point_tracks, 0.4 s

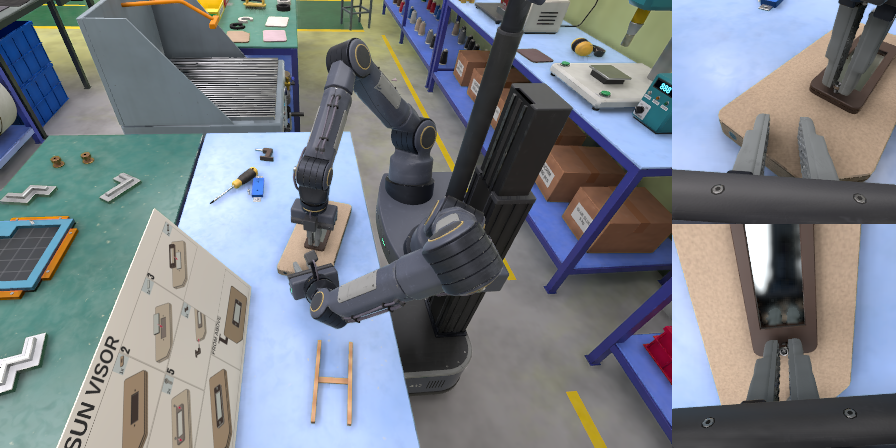R -59 44 1008, -4 72 70, 97 19 -14, 7. L -86 107 964, -34 -30 89, 93 -23 28, 24. Camera 787, 4 -72 -70
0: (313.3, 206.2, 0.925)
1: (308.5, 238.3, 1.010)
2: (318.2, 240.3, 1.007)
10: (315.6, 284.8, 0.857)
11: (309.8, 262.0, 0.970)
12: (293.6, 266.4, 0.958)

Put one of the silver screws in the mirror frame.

0: (313.2, 207.7, 0.927)
1: (311.9, 238.1, 1.017)
2: (314.9, 243.0, 1.005)
10: (315.5, 285.1, 0.858)
11: (309.9, 262.7, 0.972)
12: (293.7, 267.1, 0.959)
